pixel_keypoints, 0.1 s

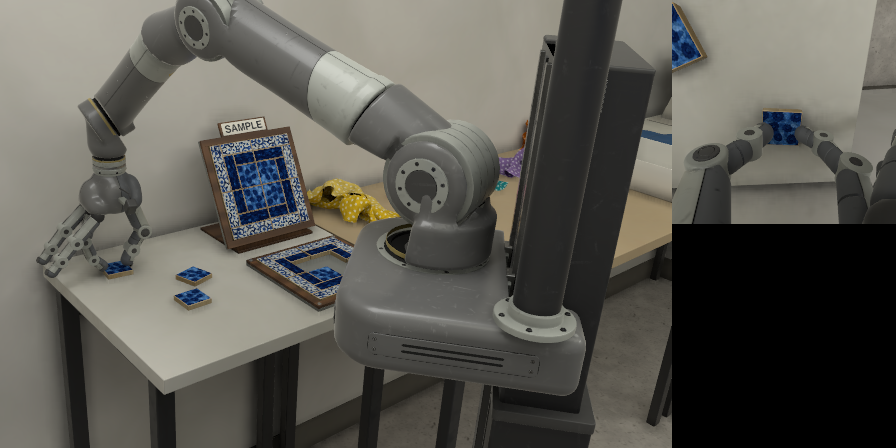R -428 64 1464, -6 92 38, -82 17 -54, 25, tips 0 -25 177, 30 124 157, 0 23 179, -30 123 158. Base. Camera 1482, 6 -92 -39

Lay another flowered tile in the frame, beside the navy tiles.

R276460499286544497271549502t500503498i500493506m500493497r500493506 B500500500
